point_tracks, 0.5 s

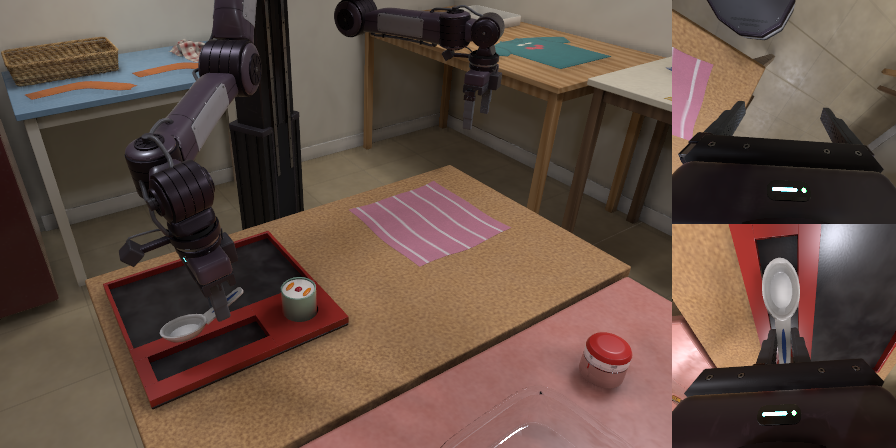R -178 125 838, 10 80 59, -52 -46 72, 19. L 350 -269 1381, 1 84 54, 53 -46 71, 110. Base. Camera 642, -1 -84 -54
0: (197.8, 243.5, 0.767)
1: (222.3, 313.1, 0.824)
2: (212.8, 298.5, 0.852)
10: (481.5, 67.2, 1.316)
11: (484.3, 106.9, 1.427)
12: (465.8, 123.9, 1.335)
base: (0.000, 0.000, 0.000)

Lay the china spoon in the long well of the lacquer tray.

0: (199.2, 252.9, 0.776)
1: (220.6, 317.9, 0.838)
2: (215.8, 310.4, 0.853)
10: (481.8, 67.3, 1.317)
11: (484.5, 107.0, 1.427)
12: (466.1, 123.9, 1.335)
